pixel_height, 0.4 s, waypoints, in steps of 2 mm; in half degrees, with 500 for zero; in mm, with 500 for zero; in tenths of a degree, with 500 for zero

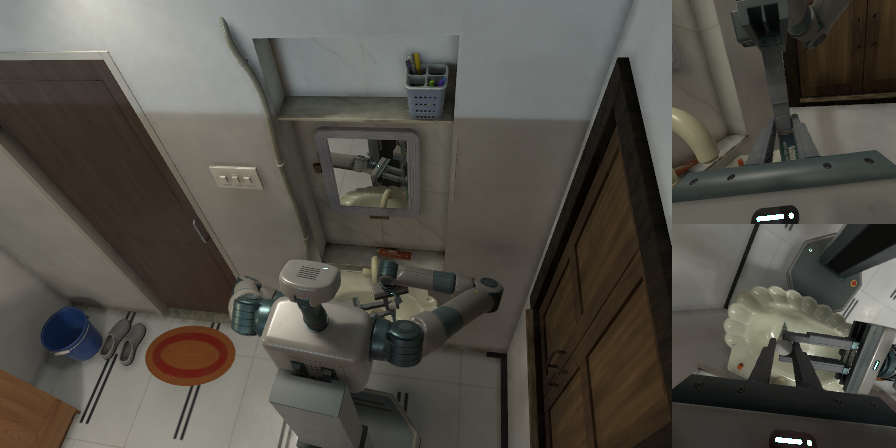R -32 1823 900, 0 100 -1, -99 0 -17, 29. L -38 1833 899, 99 0 15, 15 -1 -99, 29. Base. Camera 2827, -11 80 58, 99 14 0

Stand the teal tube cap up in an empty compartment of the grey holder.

R391305502500500500510 L390307497500500500495 B500500500
